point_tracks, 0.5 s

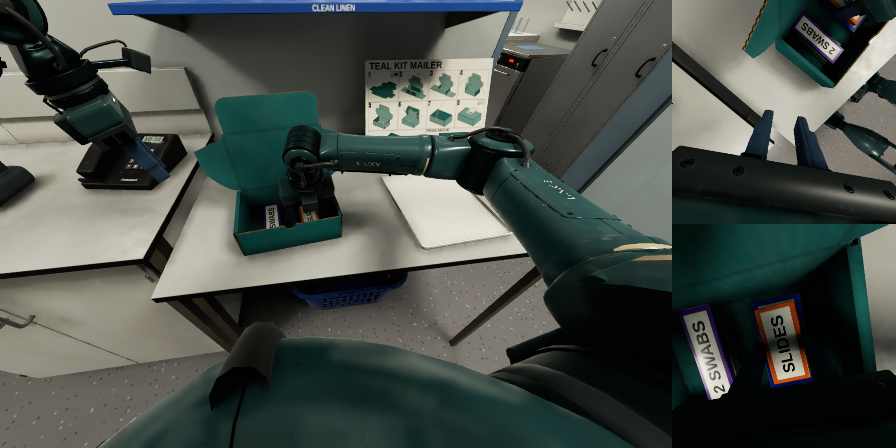R -68 -27 562, -6 47 88, 97 -18 16, 45. L -310 -96 389, 16 58 80, 62 57 -54, 27. Base. Head -17 46. Camera 415, 0 -69 -72
0: (305.2, 182.2, 0.456)
1: (294.7, 214.6, 0.556)
2: (320.6, 210.2, 0.567)
10: (83.5, 96.3, 0.293)
11: (159.0, 173.9, 0.376)
12: (153.9, 162.2, 0.401)
base: (0.000, 0.000, 0.000)
head: (-0.291, 0.804)

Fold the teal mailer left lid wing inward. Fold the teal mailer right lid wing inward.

0: (304.4, 175.3, 0.445)
1: (291.6, 210.0, 0.544)
2: (322.5, 204.9, 0.557)
10: (83.7, 96.5, 0.293)
11: (159.3, 174.4, 0.375)
12: (153.9, 161.9, 0.402)
head: (-0.289, 0.802)
